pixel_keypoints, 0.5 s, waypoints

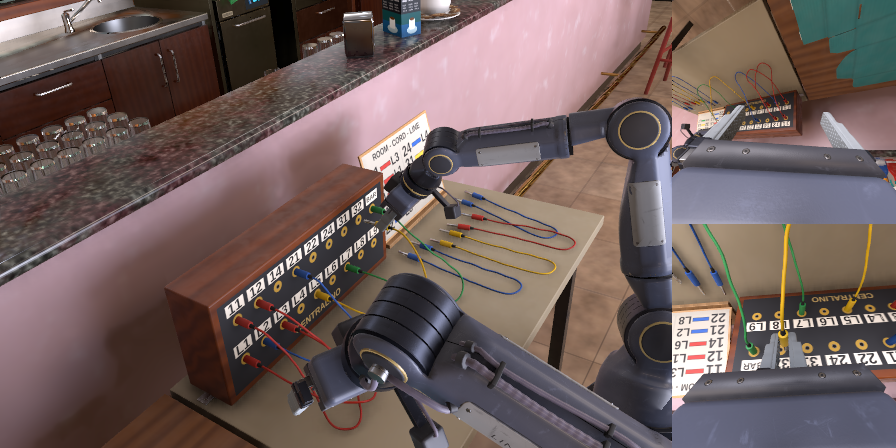R 100 -3 1250, -41 57 71, -56 46 -69, 12. L 10 178 686, -21 42 88, -89 30 -35, 110. Base. Camera 832, -8 -85 -51

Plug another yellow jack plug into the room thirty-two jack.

R572444516546493512542500519 L536698500 B500500500
